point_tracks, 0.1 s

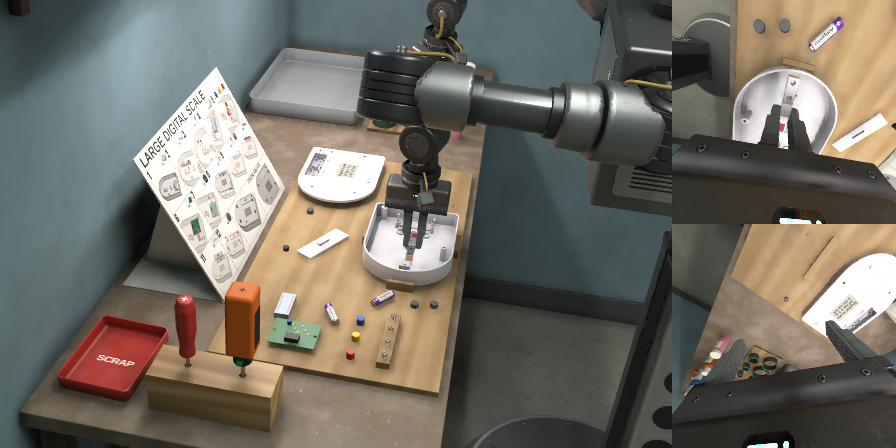R 195 -275 1839, -13 77 62, -79 29 -54, 110. L 141 29 1564, -5 85 53, -98 -15 15, 12. Base. Camera 936, 5 -84 -53
0: (437.0, 45.1, 1.764)
1: (447.0, 89.2, 1.874)
2: (402.8, 101.9, 1.804)
10: (418.6, 181.6, 1.501)
11: (403.5, 237.6, 1.566)
12: (420.7, 240.2, 1.562)
base: (0.000, 0.000, 0.000)

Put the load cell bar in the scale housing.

0: (437.1, 45.1, 1.764)
1: (447.2, 89.2, 1.873)
2: (403.0, 102.0, 1.803)
10: (416.6, 177.1, 1.532)
11: (404.7, 232.4, 1.597)
12: (415.3, 234.1, 1.594)
